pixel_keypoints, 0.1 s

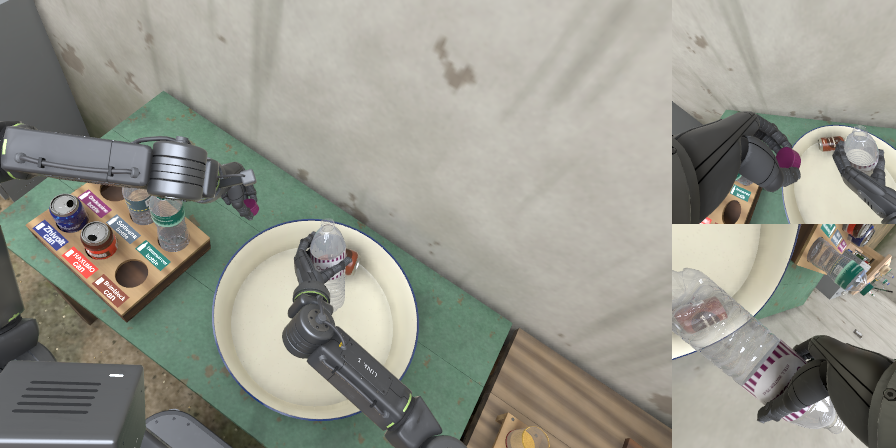R -11 57 933, 62 -50 60, -78 -41 47, 60, tips 14 2 106, 17 76 107, 4 72 106, -10 72 103, -23 73 92. L -145 -31 793, 29 63 72, 7 74 -67, 23, tips 12 -20 104, 18 -56 105, 3 -57 105, -11 -51 102, -23 -53 92. Base. Camera 1119, 18 -48 -86

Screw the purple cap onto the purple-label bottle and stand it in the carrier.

R441603499494546489468532488t499519501i501491500m500490499r500497500l500501500 L368368476413453484411437472t501481495i499511496m501508497r500499500l500500500 B500500500
